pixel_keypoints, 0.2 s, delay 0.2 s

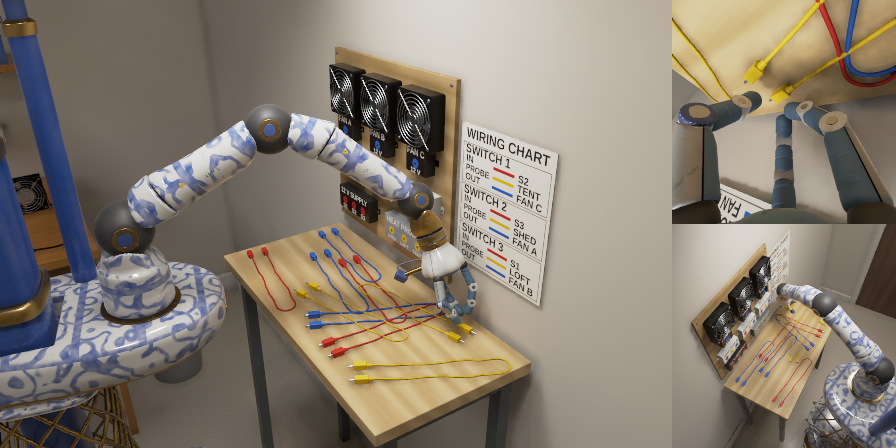R 262 179 1261, 40 91 14, 54 -35 77, 18, tips 0 -34 147, 8 4 147, -8 4 147. Base. Camera 771, -4 -90 -44

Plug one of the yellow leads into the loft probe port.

R605556506623639508630628503t500500500i499500500m501500500 B500500500
